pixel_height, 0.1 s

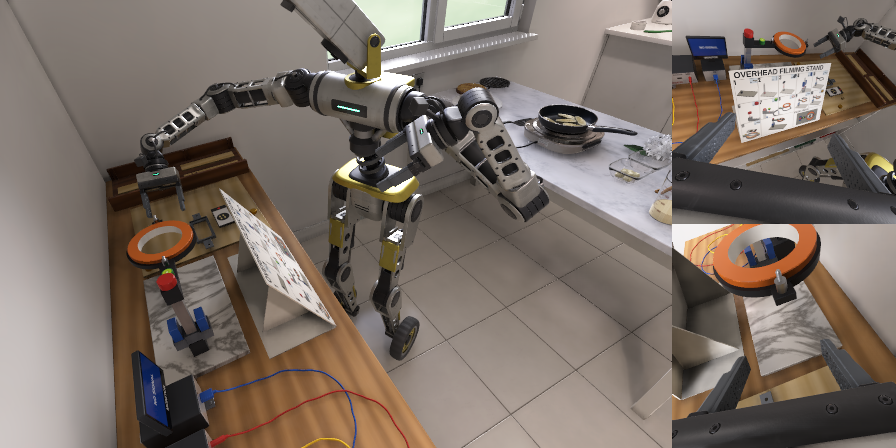R -546 641 874, 23 66 -71, -95 0 -31, 84. L 76 403 666, -80 59 9, 6 -8 100, 110. Base. Camera 849, -3 64 77, 100 5 0

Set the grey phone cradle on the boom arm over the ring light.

R175210170500492500500 B500500500
